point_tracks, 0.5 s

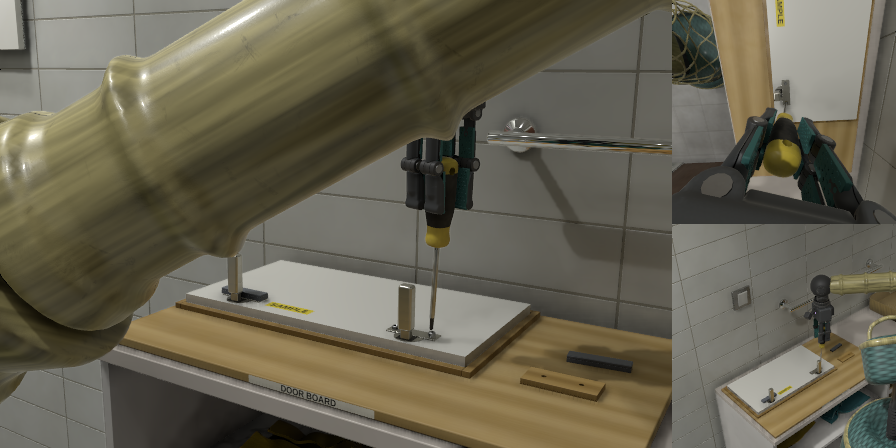R 115 -35 817, 0 98 21, 79 -12 59, 30. Camera 344, 0 -98 -21
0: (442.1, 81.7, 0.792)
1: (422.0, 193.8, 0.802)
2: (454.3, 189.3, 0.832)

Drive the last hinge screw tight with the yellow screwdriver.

0: (445.7, 82.0, 0.798)
1: (447.0, 194.1, 0.803)
2: (437.7, 187.9, 0.844)
